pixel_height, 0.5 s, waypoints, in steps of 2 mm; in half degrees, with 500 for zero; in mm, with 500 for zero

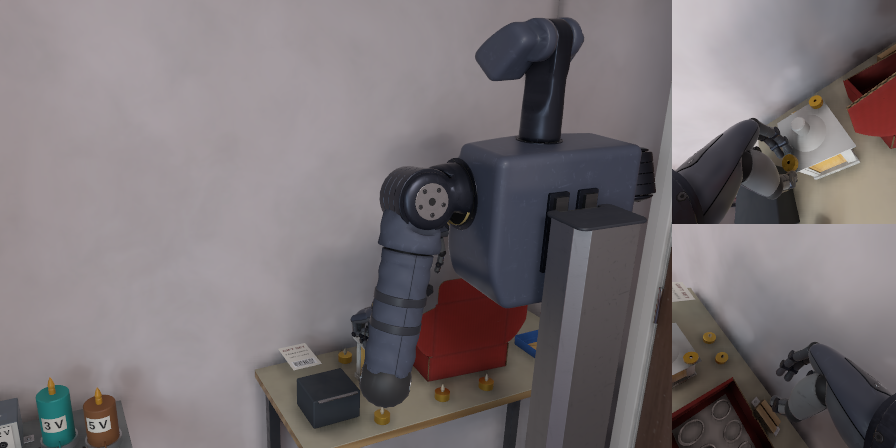R 258 681 1632, 0 100 0, -72 0 70, 29, tips 15 25 125, 24 69 126, 6 69 125, -10 40 66, -21 39 60. L 97 805 1412, 0 100 0, 51 0 -86, 27, tips 15 -26 124, 24 -68 126, 6 -68 125, -10 -40 66, -21 -39 59. Camera 1721, 0 33 95, 100 0 0

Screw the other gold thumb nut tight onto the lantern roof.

R429264520500500500499t500500500i500500500m500500500r500500500l500500500 L374346458500500500493t500500500i499505500m500505500r500500499l500500500
